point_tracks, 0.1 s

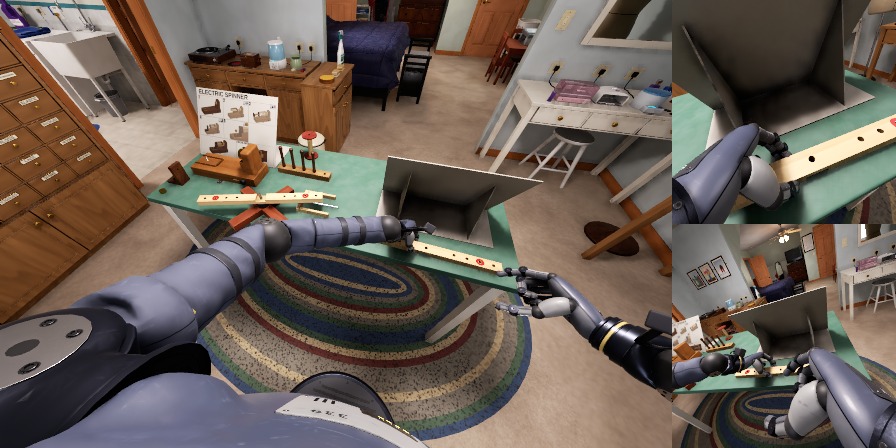R 350 136 468, -74 9 67, 44 -69 58, 42, tips 15 8 124, 15 86 125, 6 44 74, -10 40 67, -21 39 60. L 267 70 773, 42 69 59, -33 72 -60, 29, tips 16 -22 124, 23 -66 125, 8 -66 125, -9 -40 58, -21 -40 52. Base. Head 16 50. Camera 655, 0 -64 -77
0: (588.8, 295.6, 0.387)
1: (502.7, 301.6, 0.450)
2: (502.9, 276.0, 0.486)
3: (0.015, 0.008, 0.124)
4: (0.015, 0.086, 0.125)
5: (0.006, 0.044, 0.074)
6: (-0.010, 0.040, 0.067)
7: (-0.021, 0.039, 0.060)
10: (404.1, 219.0, 0.702)
11: (411.3, 249.0, 0.758)
12: (413.1, 237.8, 0.788)
13: (0.016, -0.022, 0.124)
14: (0.023, -0.066, 0.125)
15: (0.008, -0.066, 0.125)
16: (-0.009, -0.040, 0.058)
17: (-0.021, -0.040, 0.052)
base: (0.000, 0.000, 0.000)
head: (0.281, 0.873)

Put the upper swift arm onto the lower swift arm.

0: (588.4, 295.3, 0.388)
1: (502.4, 301.3, 0.450)
2: (502.7, 275.8, 0.486)
3: (0.015, 0.007, 0.124)
4: (0.015, 0.085, 0.125)
6: (-0.010, 0.040, 0.066)
10: (401.1, 215.8, 0.690)
11: (411.1, 244.5, 0.748)
12: (412.2, 236.5, 0.769)
13: (0.020, -0.067, 0.105)
14: (0.020, -0.042, 0.116)
15: (0.005, -0.044, 0.115)
16: (-0.010, -0.041, 0.057)
17: (-0.021, -0.041, 0.051)
